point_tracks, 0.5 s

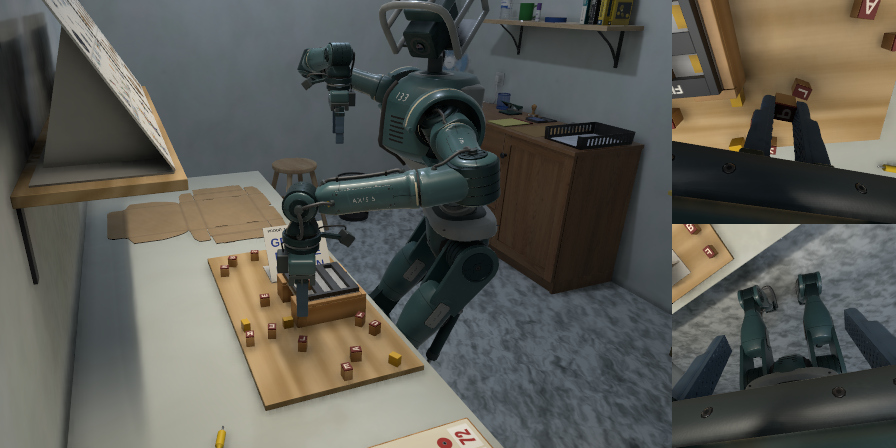R 5 -247 1471, -1 92 39, -7 -39 92, 110. L -64 155 1014, -1 93 38, 6 38 -92, 19. Base. Camera 628, 1 -92 -39
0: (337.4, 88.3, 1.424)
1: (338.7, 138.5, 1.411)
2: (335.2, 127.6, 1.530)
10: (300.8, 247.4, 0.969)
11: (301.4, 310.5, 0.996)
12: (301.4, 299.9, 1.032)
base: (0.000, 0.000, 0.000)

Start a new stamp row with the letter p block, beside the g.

0: (337.4, 88.2, 1.424)
1: (338.7, 138.5, 1.411)
2: (335.2, 127.6, 1.530)
10: (309.0, 205.0, 1.072)
11: (304.1, 260.9, 1.109)
12: (314.6, 256.8, 1.127)
